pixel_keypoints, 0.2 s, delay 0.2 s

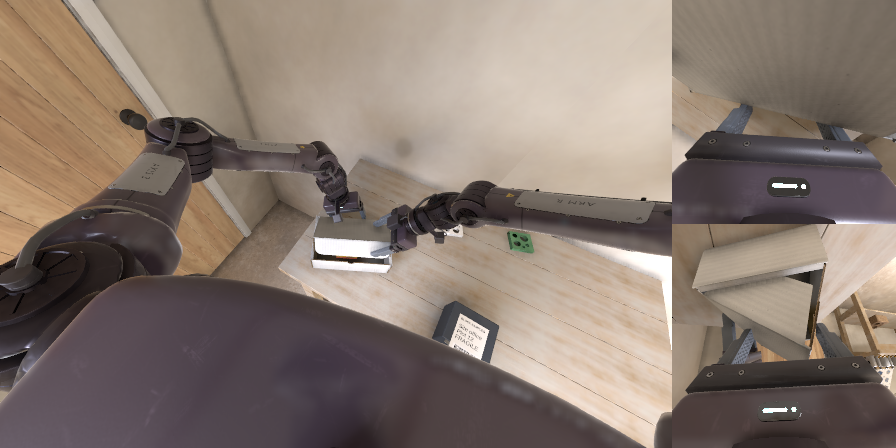R 120 41 659, -60 34 72, -16 84 -52, 91. L 49 -18 787, 31 50 81, -95 9 30, 90. Base. Camera 1500, 0 -51 -86

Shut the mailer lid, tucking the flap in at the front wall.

R572511521540501513537548540 L503461501499493499526489503 B500500500
